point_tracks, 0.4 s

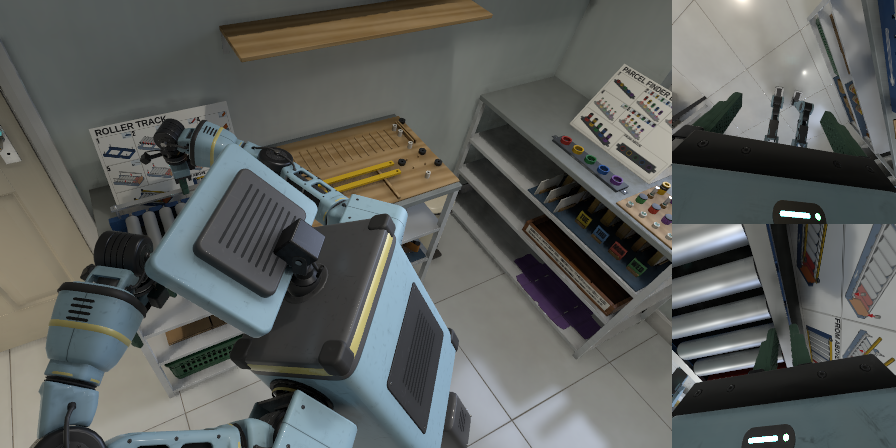R -480 -115 1401, -6 65 76, -44 -70 56, 17. L -365 185 889, -7 66 75, 31 -70 64, 110. Base. Camera 1880, 7 -66 -75
0: (175.5, 158.0, 1.310)
1: (184.9, 190.7, 1.390)
2: (182.0, 183.1, 1.411)
10: (137.7, 281.8, 0.799)
11: (171.3, 289.2, 0.930)
12: (134.0, 343.3, 0.847)
base: (0.000, 0.000, 0.000)

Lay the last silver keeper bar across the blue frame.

0: (176.1, 158.4, 1.310)
1: (185.1, 190.2, 1.392)
2: (183.0, 184.3, 1.408)
10: (137.5, 282.0, 0.798)
11: (171.2, 289.4, 0.930)
12: (133.8, 343.5, 0.847)
